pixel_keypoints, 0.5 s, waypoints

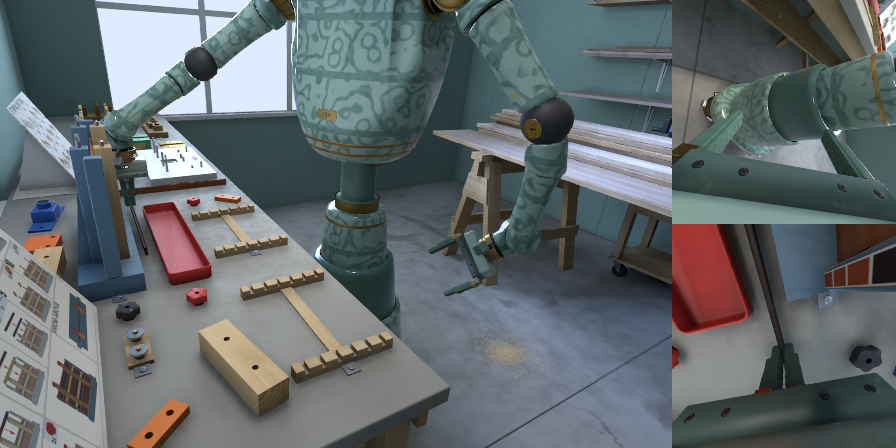R -587 -65 1179, -5 92 40, -87 16 -47, 5. L 271 121 1067, -77 45 45, -21 -85 49, 110. Base. Camera 1258, 4 -92 -39

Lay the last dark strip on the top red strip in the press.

R284289413294361415288361418 L646539500
